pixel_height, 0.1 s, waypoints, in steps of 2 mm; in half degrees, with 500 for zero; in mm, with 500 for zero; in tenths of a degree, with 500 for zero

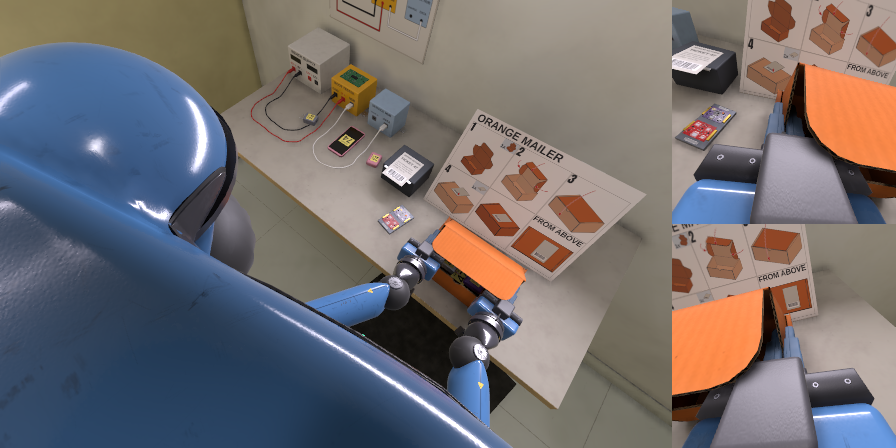R 417 744 236, 67 25 70, 71 3 -70, 6. L 266 744 374, 63 25 73, 76 -3 -65, 6. Base. Camera 1675, 0 87 49, 100 0 0

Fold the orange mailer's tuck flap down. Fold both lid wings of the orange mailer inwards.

R506290460510500492516 L435239460509500491494 B500500500
